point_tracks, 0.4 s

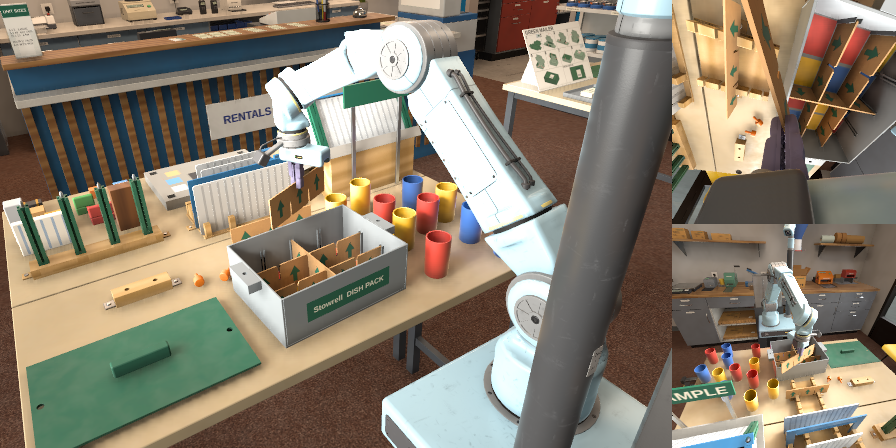R -85 -93 1088, 3 87 50, 87 21 -44, 2. Base. Camera 661, -3 -87 -50
0: (291.7, 127.8, 1.028)
1: (291.8, 179.8, 1.093)
2: (300.2, 181.5, 1.083)
base: (0.000, 0.000, 0.000)

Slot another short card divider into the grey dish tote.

0: (309.4, 133.4, 1.004)
1: (308.1, 186.8, 1.065)
2: (317.2, 187.3, 1.061)
